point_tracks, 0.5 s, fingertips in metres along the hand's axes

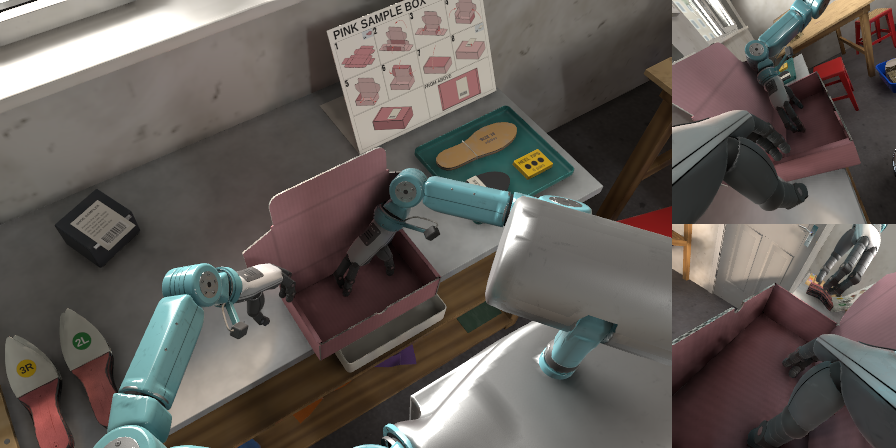R 66 115 1296, 6 71 70, -89 35 -28, 86, tips 17 -4 124, 21 101 126, 5 92 124. L -111 153 1139, 17 62 77, -62 67 -41, 45, tips 16 -19 124, 21 -78 125, 4 -78 125. Base. Camera 1931, 0 -57 -82
0: (365.1, 238.4, 1.212)
1: (388.9, 268.8, 1.311)
2: (344.1, 288.1, 1.282)
3 thumb: (0.017, -0.004, 0.124)
4 index: (0.021, 0.101, 0.126)
5 middle: (0.005, 0.092, 0.124)
10: (256.9, 269.9, 1.047)
11: (262.3, 319.9, 1.126)
12: (285.7, 294.1, 1.152)
13 thumb: (0.016, -0.019, 0.124)
14 index: (0.021, -0.078, 0.125)
15 middle: (0.004, -0.078, 0.125)
base: (0.000, 0.000, 0.000)

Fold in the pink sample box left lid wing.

0: (364.9, 238.3, 1.225)
1: (389.5, 270.7, 1.320)
2: (345.0, 289.7, 1.290)
3 thumb: (0.015, -0.003, 0.125)
4 index: (0.021, 0.100, 0.126)
5 middle: (0.004, 0.096, 0.125)
10: (203.2, 278.6, 1.039)
11: (244.1, 319.5, 1.115)
12: (248.9, 288.3, 1.143)
14 index: (0.021, -0.074, 0.125)
15 middle: (0.004, -0.074, 0.125)
